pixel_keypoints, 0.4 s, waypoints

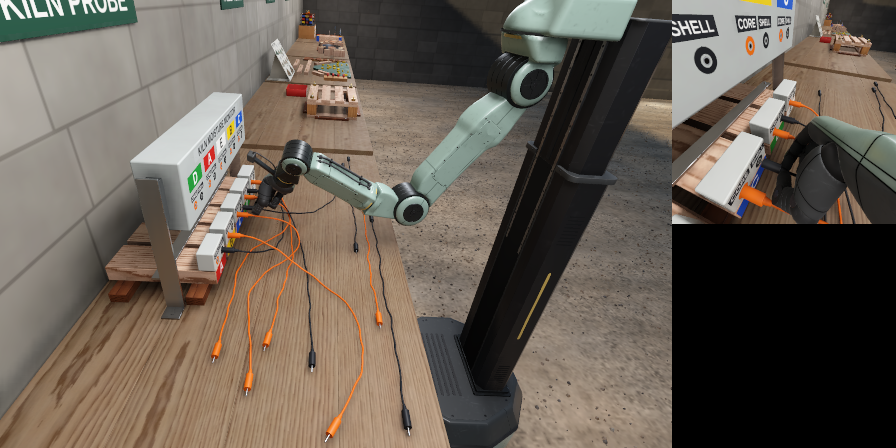R -238 -34 1074, -52 80 30, -4 -37 93, 0, tips 23 45 128, 25 65 130, 8 52 81, -13 48 73. Base. Camera 622, 6 -84 -53

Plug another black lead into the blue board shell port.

R436430498416482498417479498t502516491i503483490m500501496r500502495 B500500500
